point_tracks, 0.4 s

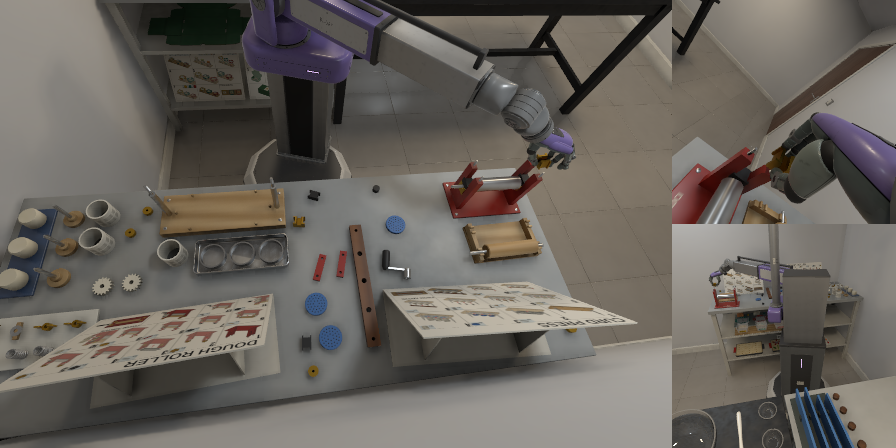R 551 -168 841, 18 55 82, 98 -15 -12, 18, tips 16 32 121, 21 65 123, 4 65 123, -13 83 120, -27 84 106. Base. Camera 1705, 7 -43 -90
0: (558.9, 123.9, 0.743)
1: (533.5, 161.2, 0.844)
2: (548.6, 158.8, 0.839)
3: (0.016, 0.032, 0.121)
4: (0.021, 0.065, 0.123)
5: (0.004, 0.065, 0.123)
6: (-0.013, 0.083, 0.120)
7: (-0.027, 0.084, 0.106)
base: (0.000, 0.000, 0.000)

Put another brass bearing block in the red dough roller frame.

0: (559.1, 123.8, 0.753)
1: (537.8, 160.1, 0.852)
2: (546.8, 158.4, 0.850)
3: (0.016, 0.048, 0.114)
4: (0.021, 0.053, 0.120)
5: (0.005, 0.059, 0.120)
6: (-0.013, 0.082, 0.120)
